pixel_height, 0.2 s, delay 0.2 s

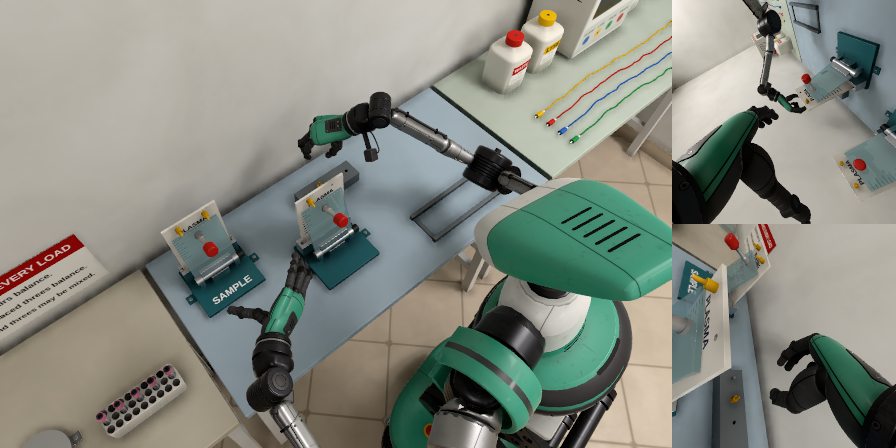R -72 996 829, -23 95 20, -97 -22 -7, 35, tips 15 22 125, 23 72 125, 6 72 125, -10 40 66, -22 39 59. L -161 874 409, -60 25 76, -78 -1 -62, 96, tips 15 27 114, 21 -121 115, 4 -122 115, -13 -122 112, -28 -117 92. Base. Camera 1201, -2 85 53, 100 3 0

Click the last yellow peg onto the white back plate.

R318170115484493480500t500500500i501501500m500501500r500500499l500500500 L263284327t500501499i500500500m500500500r500500500l500498499 B500500500
